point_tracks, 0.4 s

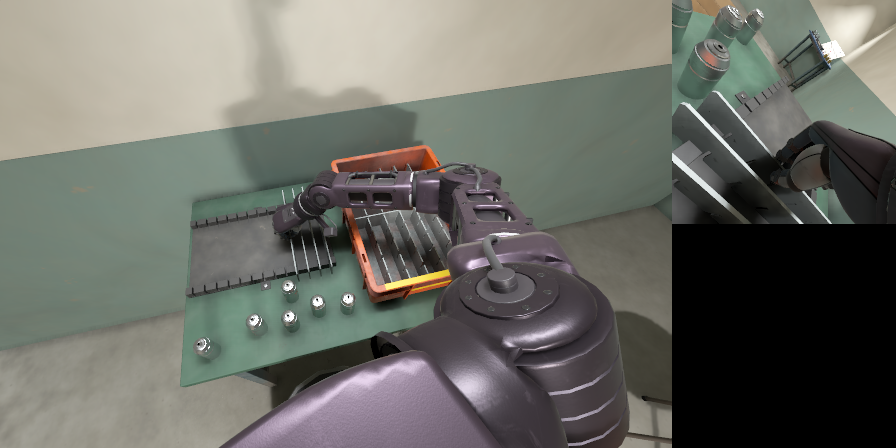R -119 27 712, -5 38 92, -97 20 -13, 1, tips 12 33 105, 20 46 106, 5 46 106, -8 34 55, -18 33 50. Base. Head -33 56. Camera 661, 0 -56 -83
0: (283.2, 214.5, 0.601)
1: (293.0, 232.5, 0.713)
2: (285.1, 234.1, 0.711)
3: (0.012, 0.033, 0.105)
4: (0.020, 0.046, 0.106)
5: (0.005, 0.046, 0.106)
6: (-0.008, 0.034, 0.055)
7: (-0.018, 0.033, 0.050)
base: (0.000, 0.000, 0.000)
head: (-0.579, 0.976)

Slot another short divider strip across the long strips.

0: (280.0, 202.7, 0.567)
1: (290.8, 223.7, 0.679)
2: (282.7, 225.3, 0.677)
3: (0.013, 0.044, 0.101)
4: (0.019, 0.041, 0.104)
5: (0.005, 0.043, 0.104)
6: (-0.008, 0.034, 0.052)
7: (-0.018, 0.033, 0.048)
head: (-0.576, 0.976)
